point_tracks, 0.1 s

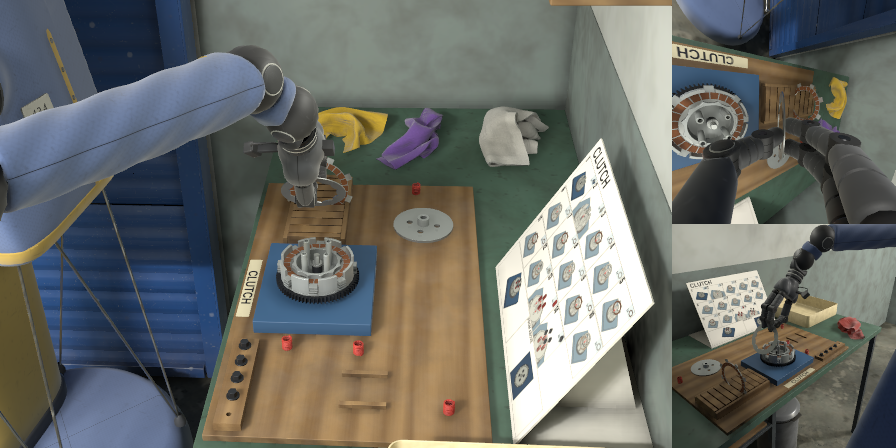R -42 -75 1560, 8 29 95, 4 -96 29, 0, tips 0 -11 176, 15 8 177, -15 8 177. Base. Camera 1805, -3 -83 -56
0: (301.4, 150.9, 1.445)
1: (309.2, 183.4, 1.557)
2: (309.8, 171.9, 1.563)
3: (0.000, -0.011, 0.176)
4: (0.015, 0.008, 0.177)
5: (-0.015, 0.008, 0.177)
base: (0.000, 0.000, 0.000)

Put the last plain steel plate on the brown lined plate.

0: (301.7, 187.5, 1.416)
1: (310.0, 201.5, 1.535)
2: (310.4, 189.2, 1.536)
3: (0.000, 0.001, 0.170)
4: (0.015, 0.000, 0.173)
5: (-0.015, 0.000, 0.173)
